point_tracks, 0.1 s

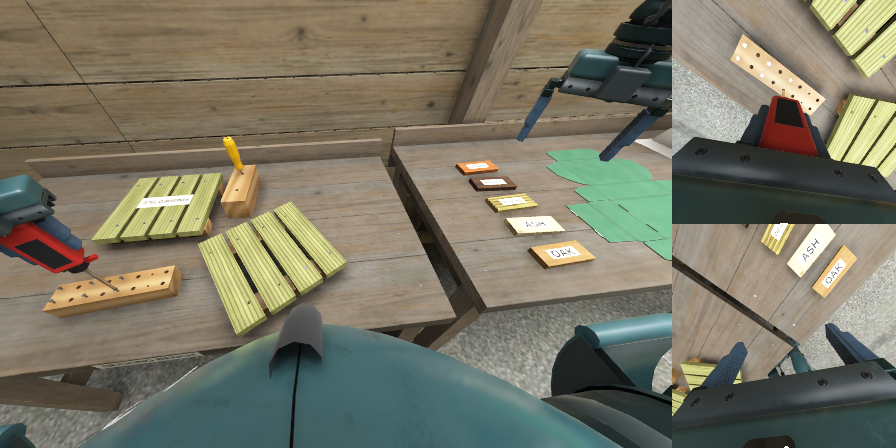R 392 -140 384, -1 67 74, 84 40 -36, 110. L -480 43 380, -2 66 75, 82 -43 39, 42. Base. Camera 503, 0 -68 -73
0: (632.8, 55.2, 0.295)
1: (520.3, 131.4, 0.407)
2: (612.1, 152.0, 0.361)
10: (-34.4, 195.1, 0.290)
11: (75.3, 239.9, 0.392)
12: (27.7, 257.0, 0.368)
base: (0.000, 0.000, 0.000)

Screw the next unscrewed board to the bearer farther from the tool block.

0: (632.5, 55.1, 0.296)
1: (520.1, 131.3, 0.407)
2: (611.9, 151.9, 0.361)
10: (-33.3, 195.5, 0.291)
11: (72.2, 241.6, 0.391)
12: (32.4, 255.9, 0.371)
